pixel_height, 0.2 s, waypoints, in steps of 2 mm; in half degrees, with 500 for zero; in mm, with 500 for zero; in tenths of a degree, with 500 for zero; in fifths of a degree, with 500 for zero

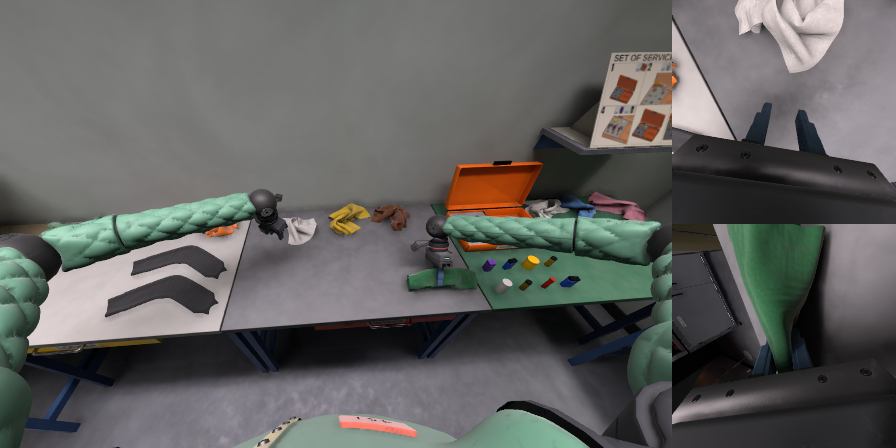R 383 746 453, 5 82 -58, -7 58 81, 18. L -236 648 603, -2 97 26, 86 14 -49, 35. Base. Head -5 44. Camera 1581, 0 70 71, 100 0 0

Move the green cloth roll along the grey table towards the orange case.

R434276414501500500491 L275233467500500500500 B500500500
